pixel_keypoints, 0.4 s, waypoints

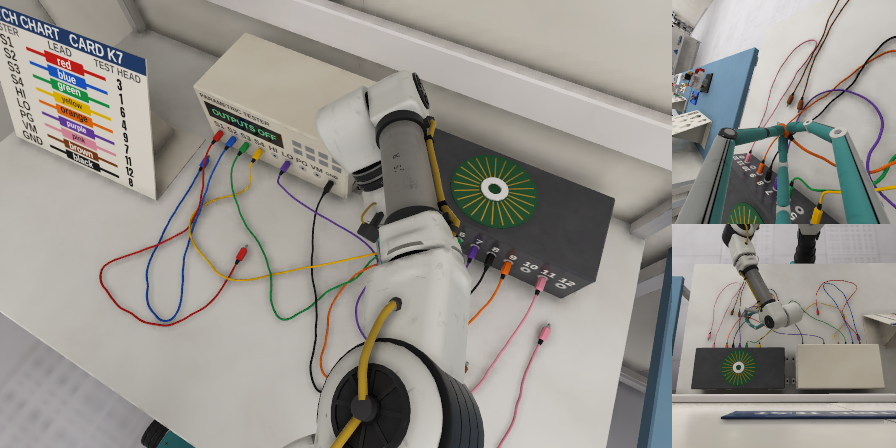R 159 100 607, 48 80 36, -44 -14 89, 7, tips 0 -6 198, 10 5 199, -11 5 199. Base. Camera 724, 0 -45 -89

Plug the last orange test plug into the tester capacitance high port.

R519476464569551486560550475t500504499i489496496m511495496 B500500500
